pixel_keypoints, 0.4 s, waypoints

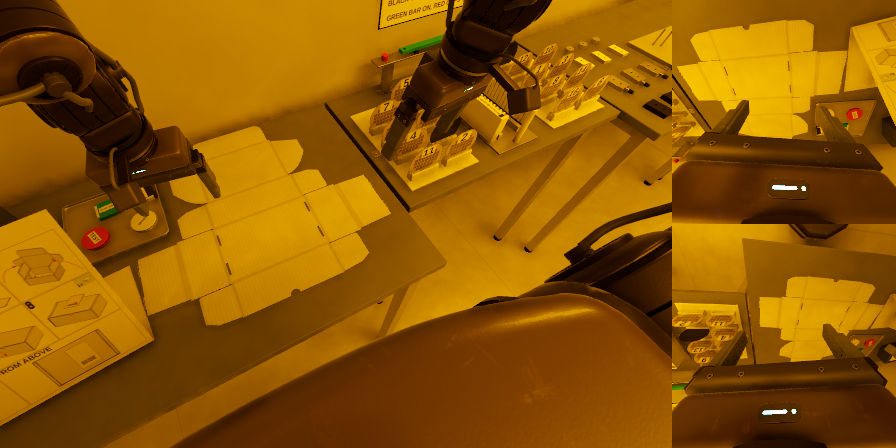R 124 -131 494, -20 46 87, -79 45 -42, 110. L -239 -39 501, 3 42 91, -96 26 -9, 99. Base. Camera 667, 0 -55 -83

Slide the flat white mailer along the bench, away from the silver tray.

R612312603567358577536413548 L295493539315507570379516527 B500500500
